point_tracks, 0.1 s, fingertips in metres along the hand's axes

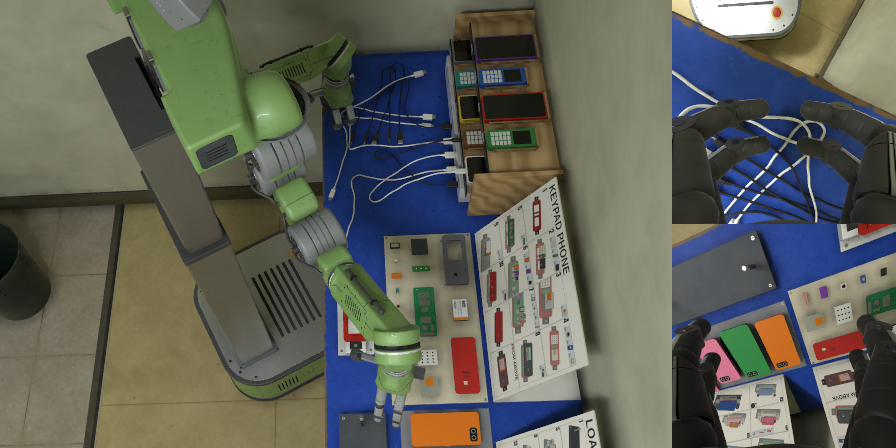R 122 322 1542, 7 46 88, 29 -86 43, 126, tips 18 -74 147, 18 74 147, -18 74 147, -18 -74 147. L 3 -285 2061, 0 49 87, -40 -80 45, 24, tips 18 20 131, 18 -20 131, -18 -20 131, -18 20 130. Base. Camera 2527, -6 -46 -88
0: (396.1, 366.1, 1.436)
1: (386.3, 419.2, 1.511)
2: (404.9, 350.1, 1.573)
3 thumb: (0.018, -0.074, 0.147)
4 index: (0.018, 0.074, 0.147)
5 middle: (-0.018, 0.074, 0.147)
6 ring: (-0.018, -0.074, 0.147)
10: (335.8, 87.4, 1.956)
11: (332.7, 110.4, 2.071)
12: (339.2, 122.5, 2.051)
13 thumb: (0.018, 0.020, 0.131)
14 index: (0.018, -0.020, 0.131)
15 middle: (-0.018, -0.020, 0.131)
16 ring: (-0.018, 0.020, 0.130)
base: (0.000, 0.000, 0.000)

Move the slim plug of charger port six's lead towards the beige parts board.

0: (396.0, 366.1, 1.436)
1: (386.2, 419.3, 1.511)
2: (404.9, 350.3, 1.573)
10: (337.6, 79.5, 1.967)
11: (333.2, 103.8, 2.080)
12: (344.2, 113.5, 2.063)
16 ring: (-0.018, 0.019, 0.130)
